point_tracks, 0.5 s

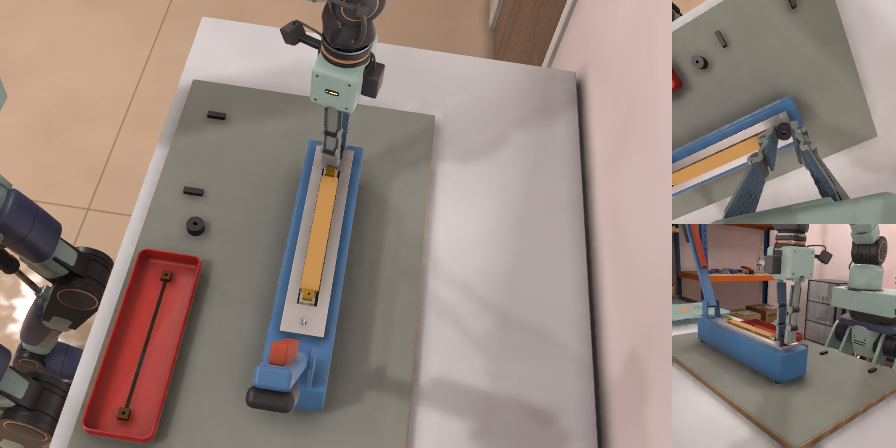R -1 -115 1135, -7 57 82, 31 -77 56, 23. Base. Camera 988, 7 -57 -82
0: (340.8, 84.5, 1.036)
1: (329.4, 154.3, 1.123)
2: (338.8, 133.1, 1.147)
base: (0.000, 0.000, 0.000)

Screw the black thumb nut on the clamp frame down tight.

0: (340.8, 84.6, 1.038)
1: (321.9, 144.5, 1.133)
2: (346.1, 142.7, 1.139)
